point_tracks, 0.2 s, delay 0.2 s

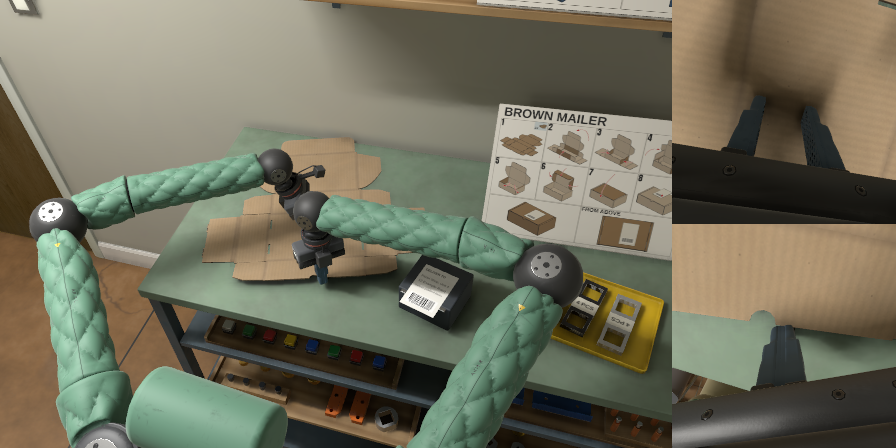R -33 128 1457, 8 75 66, 92 -30 23, 0. L -55 -11 1610, 44 61 66, 1 73 -68, 37. Base. Camera 2100, -7 -68 -73
0: (316.5, 240.1, 1.378)
1: (317.4, 278.2, 1.455)
2: (325.2, 275.5, 1.460)
10: (291.7, 189.4, 1.531)
11: (313.9, 226.6, 1.591)
12: (314.2, 211.1, 1.629)
base: (0.000, 0.000, 0.000)

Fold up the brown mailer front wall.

0: (316.6, 242.5, 1.375)
1: (317.4, 279.9, 1.453)
2: (325.3, 277.1, 1.458)
10: (292.8, 193.3, 1.539)
11: (314.5, 230.7, 1.598)
12: (314.8, 214.8, 1.638)
